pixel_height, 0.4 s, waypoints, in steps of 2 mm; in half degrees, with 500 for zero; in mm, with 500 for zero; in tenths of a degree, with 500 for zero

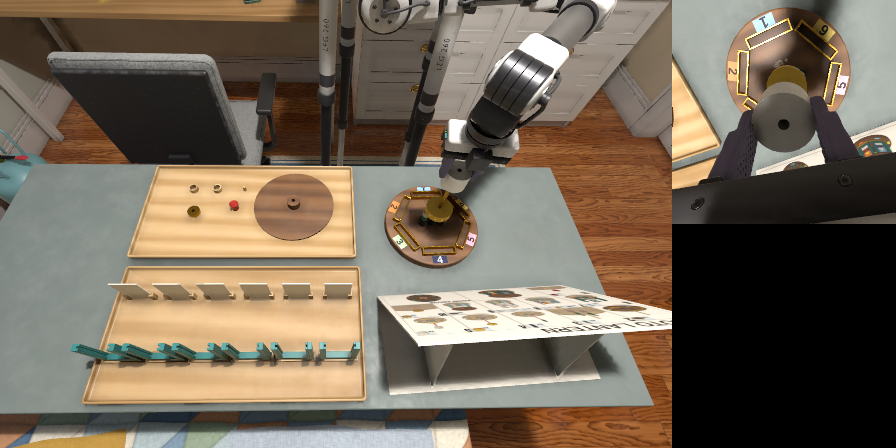R 249 497 414, 2 99 14, 99 0 -13, 46. Base. Camera 1509, 2 86 51, 100 -2 0

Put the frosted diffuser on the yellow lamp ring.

R449186482500500500490 B500500500
